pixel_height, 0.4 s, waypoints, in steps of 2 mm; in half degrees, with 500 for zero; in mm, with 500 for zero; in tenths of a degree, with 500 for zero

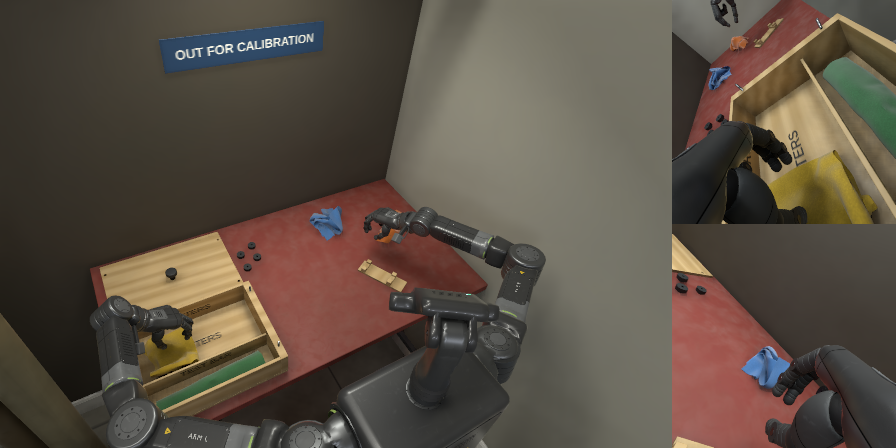R 216 1038 1041, -23 95 20, -72 -31 62, 22, tips 15 28 124, 24 66 125, 6 65 125, -10 40 66, -22 39 60. L -350 1091 631, 2 100 2, -80 3 -59, 46, tips 15 -17 125, 23 -78 125, 6 -78 125, -10 -40 66, -22 -39 59. Base. Camera 2026, 6 69 72, 100 -9 0

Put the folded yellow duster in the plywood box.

R372232494500500500501t500500500i500500500m500500500r500500500l500500499 L184339449494513508501t500500500i500500500m500500500r500500500l501499500 B500500500
